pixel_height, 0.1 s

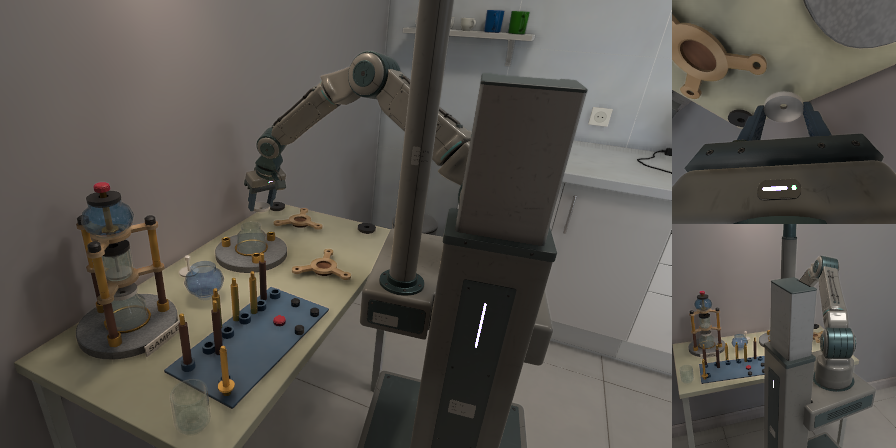R -207 553 1263, -21 94 27, -79 0 -61, 54. Base. Camera 622, 2 44 90, 100 -4 0

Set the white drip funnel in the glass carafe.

R258200098500500500497 B500500500
